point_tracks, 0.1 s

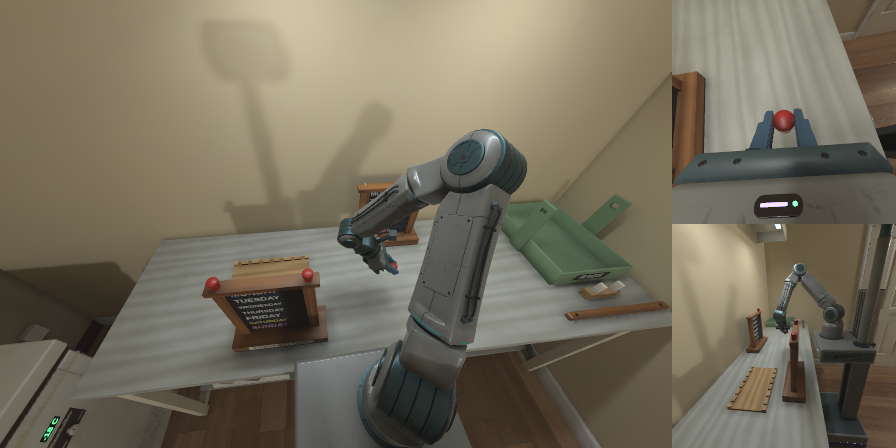R 192 144 750, 67 53 52, 1 69 -72, 26. Base. Camera 799, 0 -71 -71
0: (371.3, 249.1, 0.688)
1: (391.1, 260.4, 0.767)
2: (393.8, 271.7, 0.734)
base: (0.000, 0.000, 0.000)

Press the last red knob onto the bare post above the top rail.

0: (370.6, 233.9, 0.678)
1: (389.5, 246.4, 0.758)
2: (391.7, 251.0, 0.744)
